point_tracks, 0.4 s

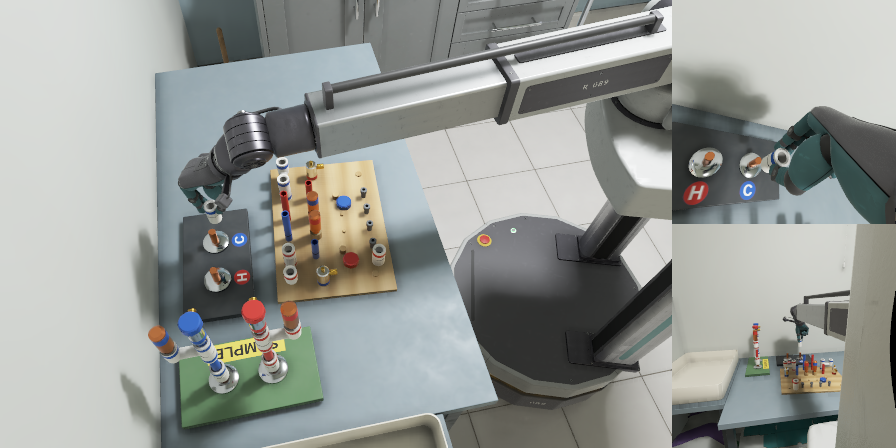R -239 -33 1013, 3 55 84, -95 -24 20, 17, tips 15 28 122, 23 60 122, 6 61 123, -8 29 64, -17 31 57. Base. Camera 1803, -2 -55 -84
0: (191.9, 164.5, 0.912)
1: (217.2, 207.6, 1.009)
2: (199.3, 202.9, 1.016)
3: (0.015, 0.028, 0.122)
4: (0.023, 0.060, 0.122)
5: (0.006, 0.061, 0.123)
6: (-0.008, 0.029, 0.064)
7: (-0.017, 0.031, 0.057)
base: (0.000, 0.000, 0.000)

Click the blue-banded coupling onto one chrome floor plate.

0: (184.9, 169.3, 0.931)
1: (206.3, 210.3, 1.029)
2: (195.8, 207.5, 1.033)
3: (0.019, 0.053, 0.112)
4: (0.021, 0.047, 0.118)
5: (0.006, 0.049, 0.117)
6: (-0.008, 0.029, 0.063)
7: (-0.017, 0.031, 0.058)
